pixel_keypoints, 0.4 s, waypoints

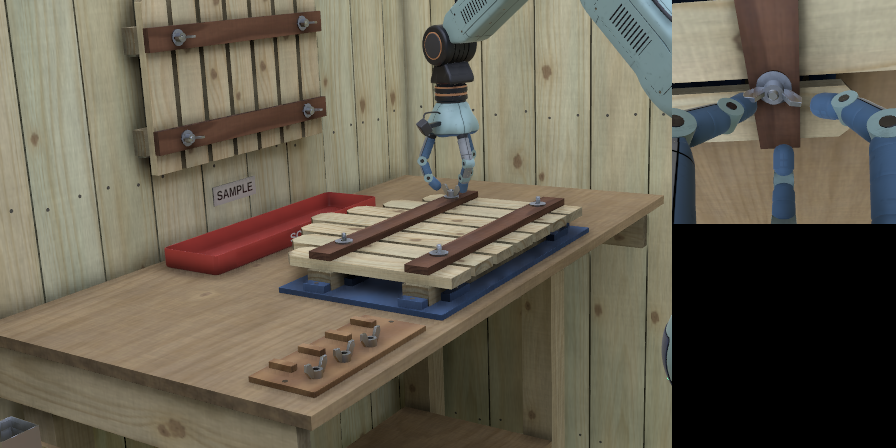R 218 -78 1839, 6 97 23, -35 -20 92, 47, tips 0 -32 147, 27 15 147, -27 15 146. Base. Camera 467, -6 -97 -24

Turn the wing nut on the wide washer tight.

R609322489619422491604416487t500506499i495498500m504498500 B500500500
